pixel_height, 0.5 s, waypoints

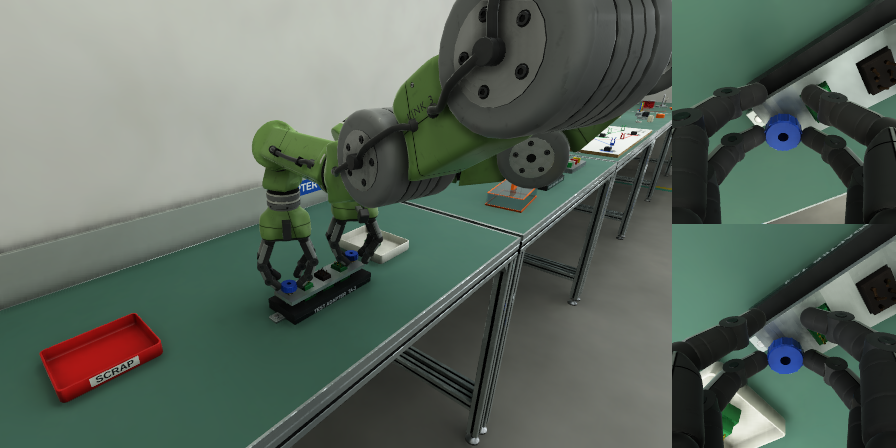R 37 391 746, 1 100 0, -98 1 -20, 24, tips 18 -20 146, 18 20 146, -18 22 147, -18 -21 146. L -94 392 655, 0 100 0, 98 0 20, 24, tips 18 20 147, 18 -20 147, -18 -22 147, -18 22 146. Base. Camera 459, 0 39 92, 100 0 0

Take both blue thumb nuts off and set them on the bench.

R355254068499473501476t500506498i500491497m500489495r500509497 L285277067500473500477t500488495i500519493m500520492r500481493 B500500500
